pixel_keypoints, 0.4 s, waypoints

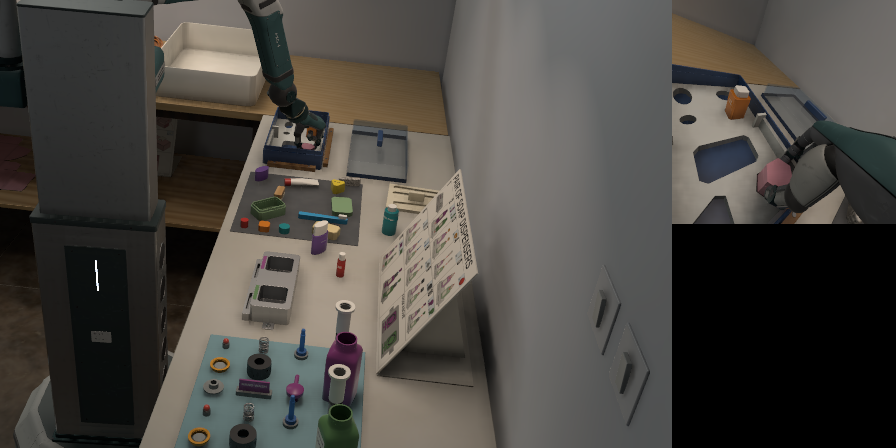R -83 -227 2282, -18 73 65, 90 -15 42, 19, tips 14 23 124, 15 71 125, 6 45 63. Base. Camera 1026, 10 -86 -51

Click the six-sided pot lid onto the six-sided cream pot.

R477337502466388504475387501t500513497i502487497m500500500 B500500500
